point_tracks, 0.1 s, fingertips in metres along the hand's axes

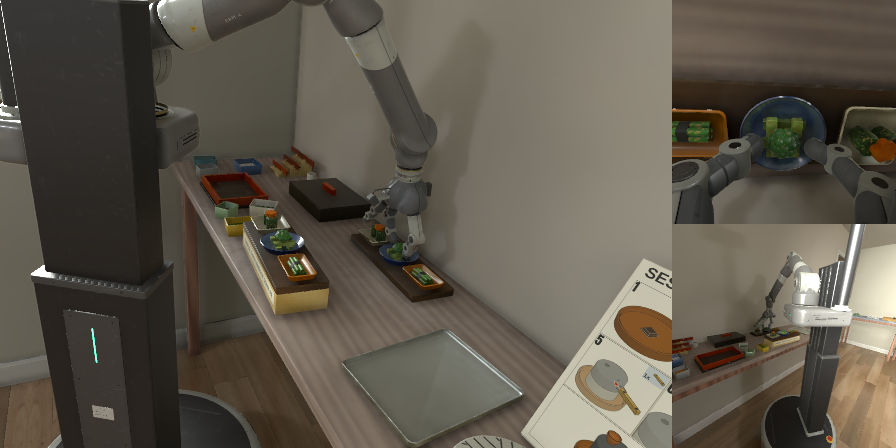R 158 46 1213, -3 87 50, -40 -47 79, 42, tips 0 -34 176, 30 123 158, 0 31 178, -30 122 159. Base. Camera 580, 9 -91 -40
0: (404.6, 198.1, 1.153)
1: (406.0, 248.3, 1.188)
2: (393.3, 235.8, 1.237)
3 thumb: (0.000, -0.034, 0.176)
4 index: (0.030, 0.123, 0.158)
5 middle: (0.000, 0.031, 0.178)
6 ring: (-0.030, 0.122, 0.159)
base: (0.000, 0.000, 0.000)

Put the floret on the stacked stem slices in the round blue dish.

0: (405.1, 195.4, 1.150)
1: (406.6, 245.8, 1.185)
2: (393.7, 233.3, 1.234)
3 thumb: (0.000, -0.033, 0.176)
4 index: (0.030, 0.124, 0.157)
6 ring: (-0.030, 0.124, 0.157)
